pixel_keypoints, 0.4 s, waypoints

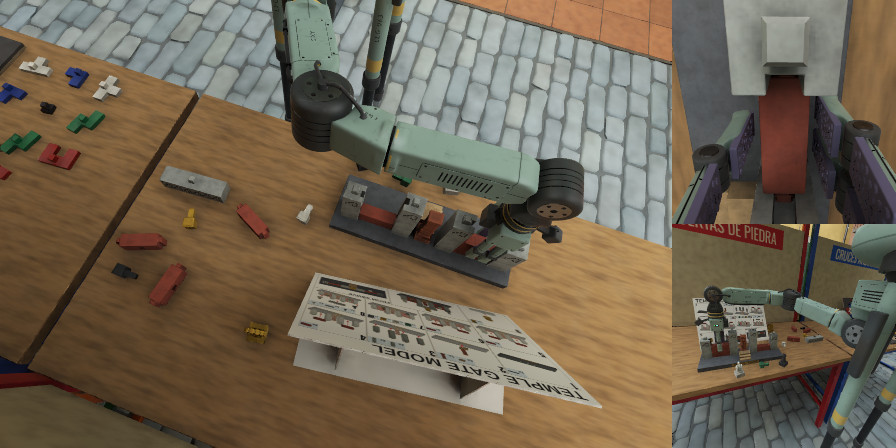R 302 41 732, -5 36 93, -34 87 -36, 41. Base. Camera 761, 5 -36 -93

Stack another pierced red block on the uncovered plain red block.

R703455319667478351661521346 B500500500
